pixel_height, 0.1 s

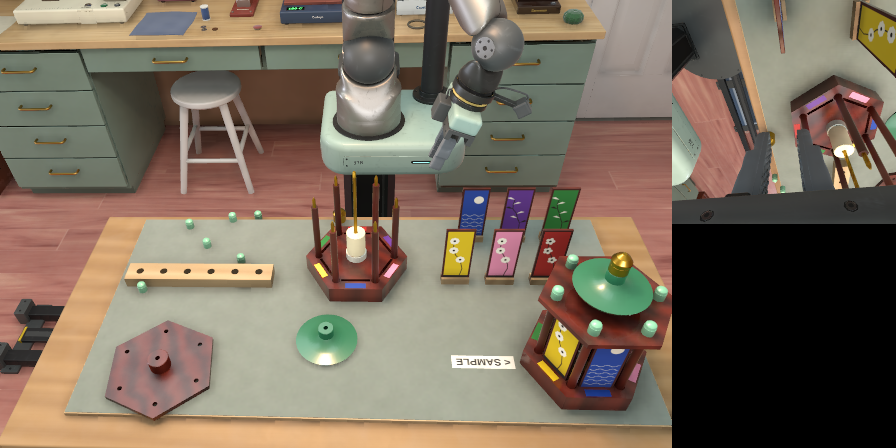R 152 617 839, -34 94 3, -9 0 -100, 22. Camera 820, -3 67 74, 100 4 0

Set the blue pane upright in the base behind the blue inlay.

R462165186500497507500
